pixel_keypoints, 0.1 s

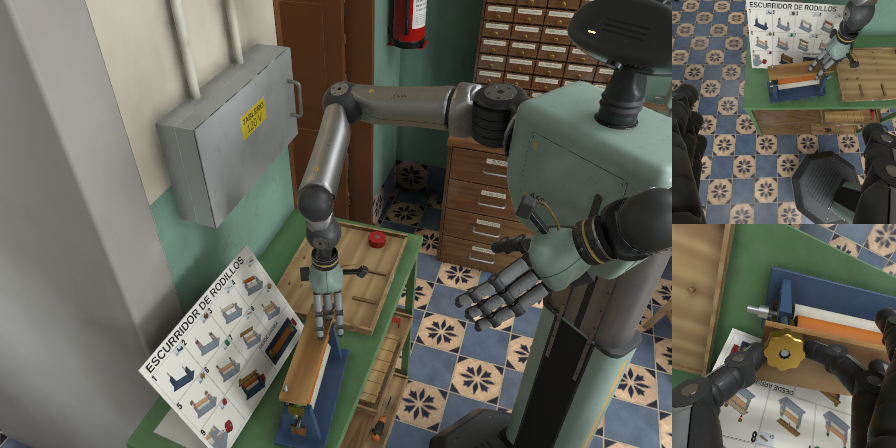R -20 200 1325, 3 78 63, 9 62 -78, 26, tips 0 -22 144, 23 77 145, 0 22 146, -23 80 145. L 222 77 802, -64 35 68, 44 -57 70, 126, tips 0 76 145, 23 -74 147, 0 -74 147, -23 -74 147. Base. Camera 1195, -3 -77 -63

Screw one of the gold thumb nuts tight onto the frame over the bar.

R491569500492615495493630504t500522491i500500500m500467485r500500500 L727539500662533500638628500 B500500500
